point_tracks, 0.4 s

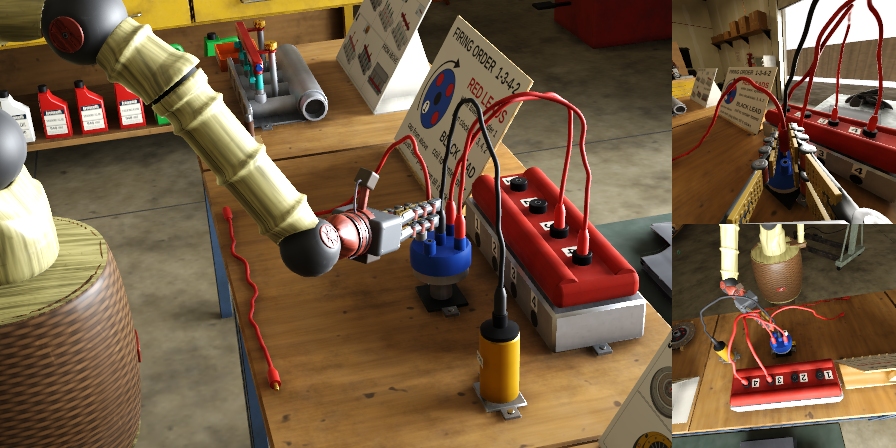R 135 -19 1663, 61 -18 77, 79 24 -57, 15. Camera 951, -6 -88 -47
0: (376.8, 224.8, 1.570)
1: (412.4, 208.1, 1.673)
2: (431.4, 213.5, 1.653)

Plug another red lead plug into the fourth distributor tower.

0: (376.3, 224.9, 1.572)
1: (415.8, 209.3, 1.670)
2: (426.8, 212.4, 1.659)
